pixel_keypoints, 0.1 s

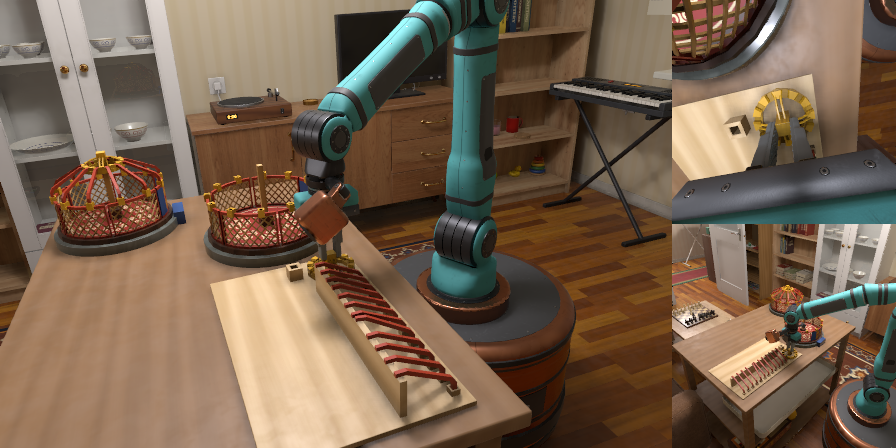R -11 51 968, 6 91 40, 94 -19 30, 18. Base. Camera 489, -6 -91 -40

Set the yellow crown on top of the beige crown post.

R488446497488536500497533494 B500500500
